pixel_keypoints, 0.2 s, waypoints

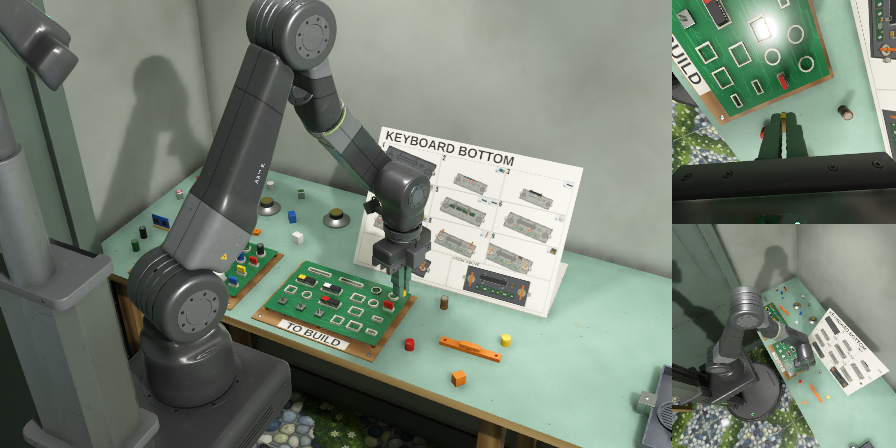R 124 122 1484, 3 82 57, 74 -40 54, 5. Base. Camera 1039, -2 -82 -57

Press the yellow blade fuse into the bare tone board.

R546533505543611506548603505 B500500500
